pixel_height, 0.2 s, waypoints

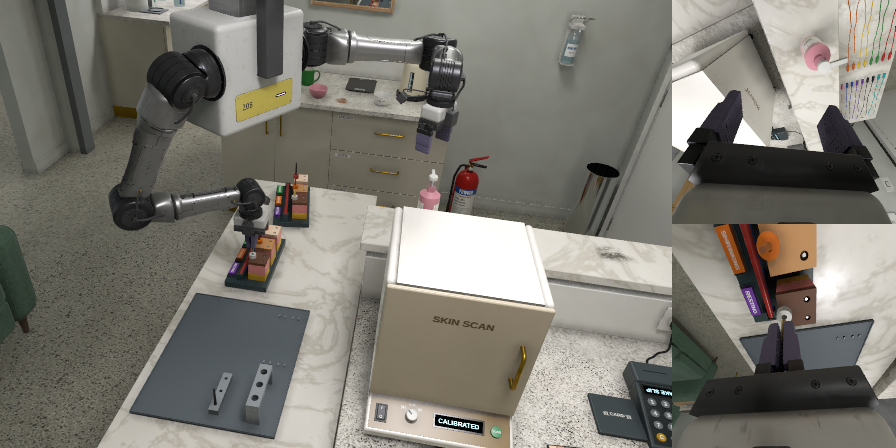R -193 980 1331, 1 100 1, 99 -1 -14, 4. L 291 575 1260, 0 100 0, 62 0 79, 94. Base. Camera 1134, 4 56 83, 100 -7 0

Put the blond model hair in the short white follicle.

R252243144500500500496 B500500500
